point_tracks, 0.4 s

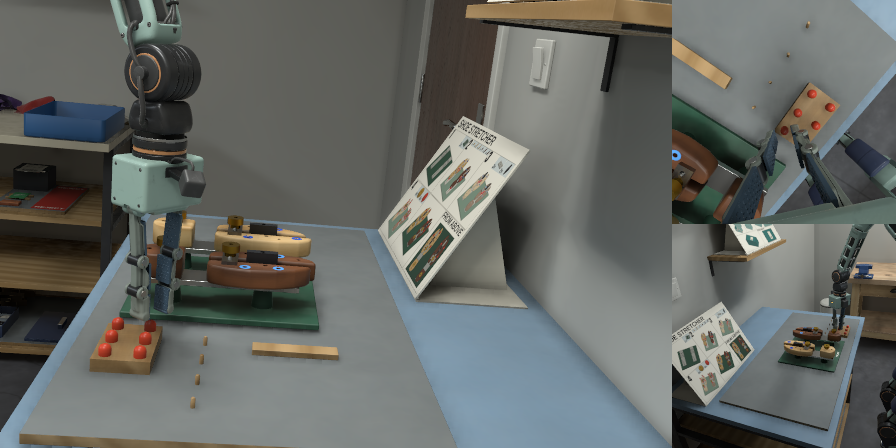R -230 94 981, -10 96 25, -57 15 -81, 26. Base. Camera 1229, 10 -96 -25
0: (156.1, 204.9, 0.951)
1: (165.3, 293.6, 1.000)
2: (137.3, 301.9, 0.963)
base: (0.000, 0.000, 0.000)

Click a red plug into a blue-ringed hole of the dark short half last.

0: (153.5, 219.6, 0.956)
1: (162.7, 307.4, 1.004)
2: (135.2, 315.9, 0.968)
